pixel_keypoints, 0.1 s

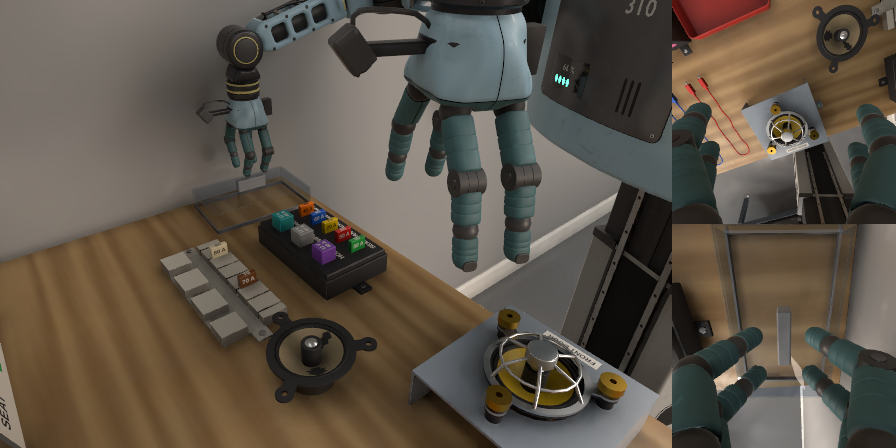R -171 -121 943, -1 85 52, -56 -44 70, 33, tips 19 -24 131, 19 25 131, -19 24 131, -19 -23 131. L 85 -19 360, 0 85 52, -24 -51 83, 112, tips 19 66 131, 19 -66 131, -19 -66 131, -19 66 131. Base. Camera 1328, 1 -85 -52

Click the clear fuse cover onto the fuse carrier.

R408322502418416504408404500t500500499i500500500m500500500r500500500 L633211500577410500653532501 B500500500
